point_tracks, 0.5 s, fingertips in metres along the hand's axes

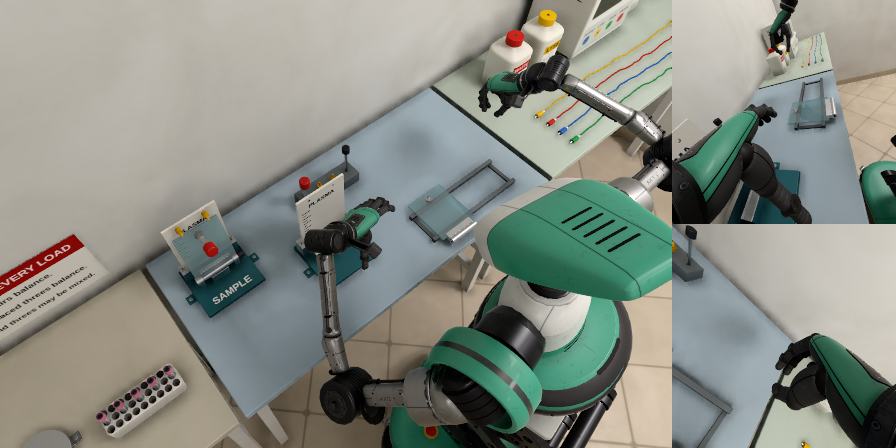R 419 -307 1362, 4 46 88, -70 -61 35, 19, tips 15 30 124, 24 64 125, 7 64 126, -10 40 66, -22 39 60. L 104 34 1222, 38 44 82, -41 87 -28, 96, tips 15 31 111, 21 -125 111, 4 -125 112, -13 -126 109, -30 -122 88. Base. Camera 1201, -3 -53 -85
0: (502.5, 76.2, 1.256)
1: (497.1, 112.3, 1.355)
2: (485.3, 104.5, 1.369)
3 thumb: (0.015, 0.030, 0.124)
4 index: (0.024, 0.064, 0.125)
5 middle: (0.007, 0.064, 0.126)
6 ring: (-0.010, 0.040, 0.066)
7 little: (-0.022, 0.039, 0.060)
10: (361.4, 214.3, 1.124)
11: (368.7, 258.4, 1.206)
12: (387.2, 216.1, 1.238)
13 thumb: (0.015, 0.031, 0.111)
14 index: (0.021, -0.125, 0.111)
15 middle: (0.004, -0.125, 0.112)
16 ring: (-0.013, -0.126, 0.109)
17 little: (-0.030, -0.122, 0.088)
base: (0.000, 0.000, 0.000)

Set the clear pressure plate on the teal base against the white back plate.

0: (502.6, 76.2, 1.256)
1: (497.2, 112.4, 1.355)
2: (485.2, 104.5, 1.369)
7 little: (-0.021, 0.039, 0.060)
10: (416.4, 187.6, 1.120)
11: (399.6, 232.0, 1.205)
12: (432.3, 201.7, 1.237)
13 thumb: (0.015, 0.032, 0.111)
17 little: (-0.030, -0.121, 0.088)
